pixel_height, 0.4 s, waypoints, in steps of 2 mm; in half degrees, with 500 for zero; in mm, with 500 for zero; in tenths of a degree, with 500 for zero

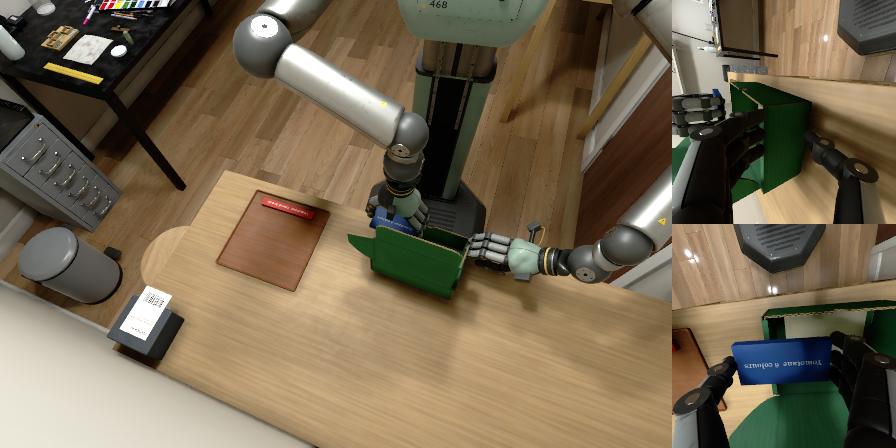R 65 835 451, -2 100 -1, 91 2 -42, 104, tips 0 -63 145, 23 59 147, 0 59 146, -23 58 146. L 256 892 377, -76 55 35, 50 83 -24, 43, tips 0 31 145, 23 -29 146, 0 -29 147, -23 -29 147. Base. Camera 1774, -8 88 47, 100 9 0

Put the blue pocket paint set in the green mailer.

R422239461500500500485t500516502i500494501m500490501r500488501 L476256436500500497485t500500500i500512498m500509499r500505500 B500500500
